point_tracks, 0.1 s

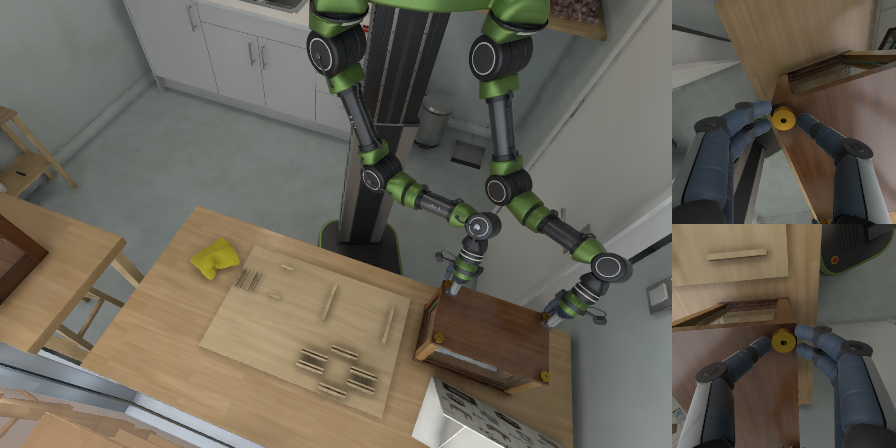R 349 181 1069, -7 54 84, 32 -78 53, 26, tips 0 -22 145, 12 20 146, -12 21 146. L 623 273 1028, -6 54 84, -69 58 -43, 27, tips 0 23 145, 12 -22 146, -12 -22 147. Base. Camera 2038, 6 -55 -83
0: (464.3, 265.2, 0.968)
1: (448.4, 289.1, 1.057)
2: (450.6, 276.0, 1.081)
3: (0.000, -0.022, 0.145)
4: (0.012, 0.020, 0.146)
5: (-0.012, 0.021, 0.146)
10: (573.2, 301.5, 0.927)
11: (544.1, 321.7, 1.018)
12: (551.0, 310.5, 1.038)
13: (0.000, 0.023, 0.145)
14: (0.012, -0.022, 0.146)
15: (-0.012, -0.022, 0.147)
base: (0.000, 0.000, 0.000)

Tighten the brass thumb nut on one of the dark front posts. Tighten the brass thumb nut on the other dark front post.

0: (463.7, 265.0, 0.968)
1: (452.4, 289.7, 1.056)
2: (446.2, 275.7, 1.080)
4: (0.012, 0.022, 0.146)
10: (572.9, 301.3, 0.927)
11: (548.3, 324.1, 1.014)
12: (546.2, 308.3, 1.041)
15: (-0.012, -0.022, 0.146)
